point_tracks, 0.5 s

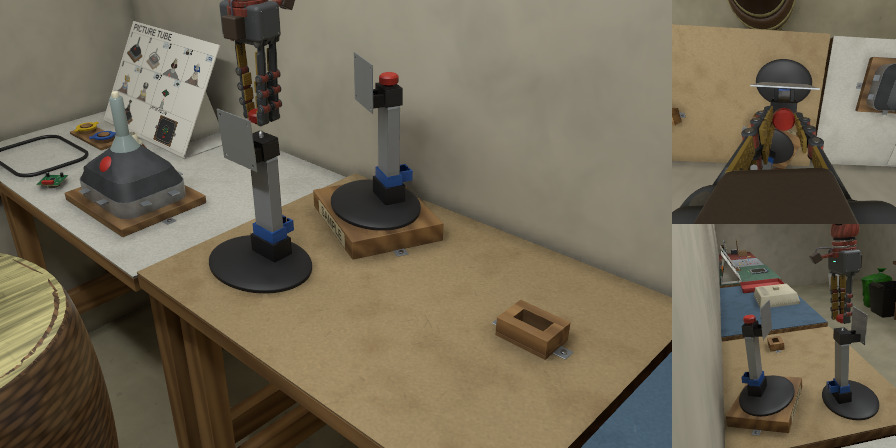R -133 -198 1232, 4 88 48, -76 -29 58, 34. Camera 717, -3 -88 -48
0: (250.8, 37.1, 1.174)
1: (268.3, 110.4, 1.216)
2: (246.4, 104.2, 1.247)

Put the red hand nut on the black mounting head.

0: (251.9, 46.2, 1.182)
1: (266.6, 118.0, 1.227)
2: (249.9, 113.1, 1.251)
